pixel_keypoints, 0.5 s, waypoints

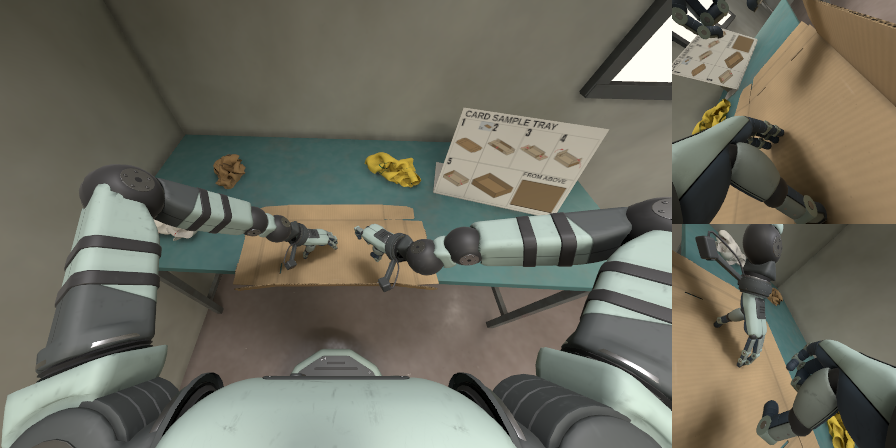R 80 62 621, -16 38 91, -59 -78 22, 28, tips 13 11 91, 13 68 91, 5 36 63, -9 34 55. L -49 88 734, 3 55 84, -93 31 -17, 81, tips 13 12 102, 18 -89 104, 4 -90 105, -11 -90 102. Base. Head 0 55. Camera 1464, 0 -57 -82

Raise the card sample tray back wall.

R543509506534544503522520506t500500500i500501500m500501499r500500500 L480509502470545503497531500t501494501i500500501m502507502 B500500500
